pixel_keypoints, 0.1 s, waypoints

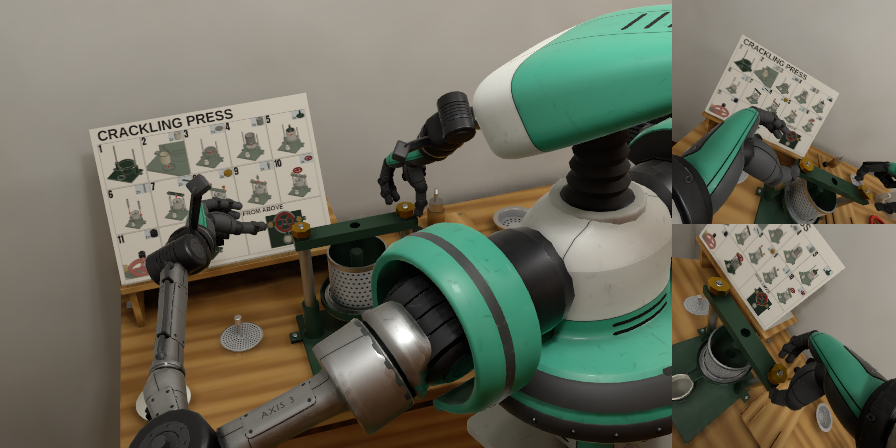R 123 -38 1326, 8 83 56, -63 -39 67, 50, tips 14 15 124, 24 79 126, 7 79 126, -10 40 66, -22 39 59. L -146 -10 1211, 70 -3 71, 67 37 -64, 53, tips 14 -13 125, 23 -80 126, 6 -81 126, -10 -40 66, -21 -39 60. Base. Camera 977, -7 -83 -56

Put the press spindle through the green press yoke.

R565364492582467491552444494t500497500i500503500m500503500r500500500l500500500 L347494500424503499396477501t500500500i500500500m500500500r500500500l500500500 B500500500
